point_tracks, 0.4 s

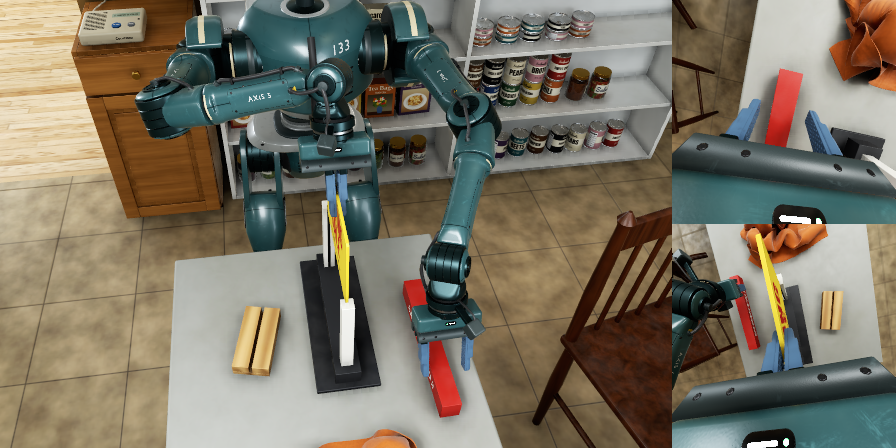R 3 -26 1029, 6 91 40, -99 10 -9, 4. L 194 251 1110, 6 89 44, -99 12 -11, 64. Base. Camera 1045, 0 -70 -72
0: (332.4, 136.4, 0.981)
1: (343.8, 206.3, 1.030)
2: (329.5, 207.7, 1.028)
10: (445.6, 307.8, 1.057)
11: (421.4, 367.5, 1.105)
12: (467.0, 360.7, 1.114)
base: (0.000, 0.000, 0.000)

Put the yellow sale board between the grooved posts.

0: (332.5, 155.1, 1.009)
1: (342.5, 222.5, 1.058)
2: (330.7, 223.7, 1.056)
10: (443.6, 315.5, 1.073)
11: (419.6, 373.9, 1.122)
12: (464.7, 367.5, 1.130)
